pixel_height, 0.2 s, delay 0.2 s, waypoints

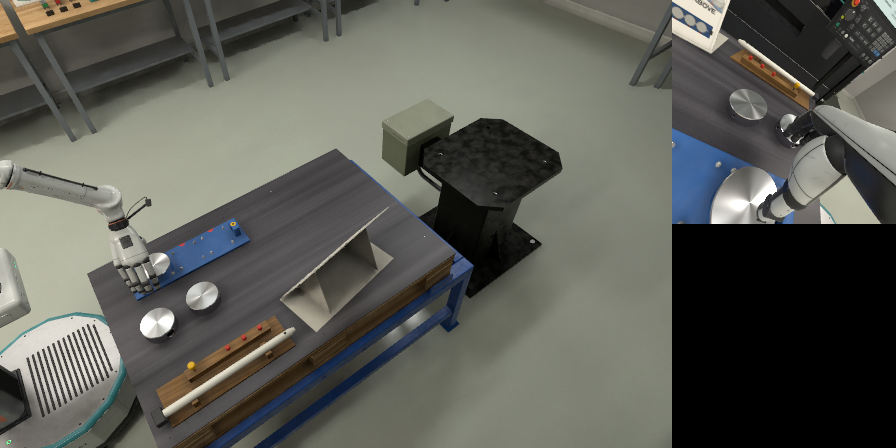R -729 1278 893, -2 100 0, 47 1 -89, 129, tips 21 -9 177, 29 142 178, 5 142 178, -18 143 173, -39 140 149. Base. Camera 1543, -4 76 65, 100 5 0

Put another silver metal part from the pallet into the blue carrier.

R150284265499533499499t500501500m500500500r500500500l500502499 B500500500
